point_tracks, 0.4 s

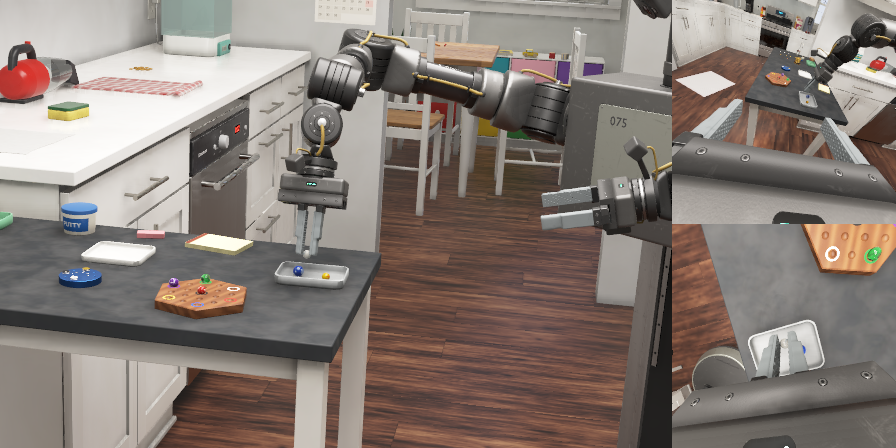R -49 41 1897, -12 99 -7, -98 -10 19, 12. L 319 -20 1670, -97 12 23, 18 -29 94, 110. Camera 1426, 5 -96 -26
0: (314.4, 177.0, 1.906)
1: (315.3, 247.9, 1.894)
2: (296.7, 245.9, 1.900)
10: (631.5, 199.3, 1.642)
11: (549.1, 197.7, 1.731)
12: (548.7, 222.2, 1.609)

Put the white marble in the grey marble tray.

0: (313.7, 195.9, 1.916)
1: (313.5, 266.4, 1.905)
2: (297.2, 264.6, 1.910)
10: (631.4, 199.4, 1.642)
11: (549.0, 197.9, 1.731)
12: (548.6, 222.4, 1.609)
